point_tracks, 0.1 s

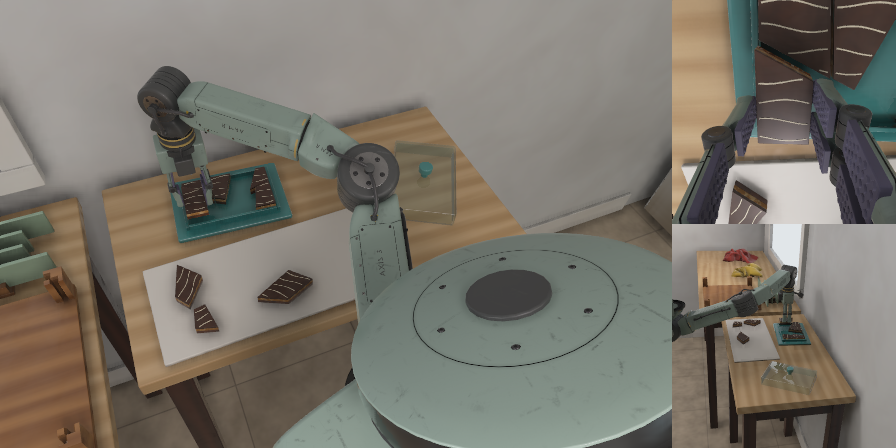R -285 -59 1091, -2 63 78, 94 -25 22, 41. Base. Camera 888, 2 -63 -78
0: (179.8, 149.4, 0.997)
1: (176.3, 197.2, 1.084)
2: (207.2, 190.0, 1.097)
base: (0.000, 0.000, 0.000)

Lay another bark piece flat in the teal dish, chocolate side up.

0: (180.7, 150.2, 1.000)
1: (177.7, 197.6, 1.087)
2: (207.3, 190.7, 1.100)
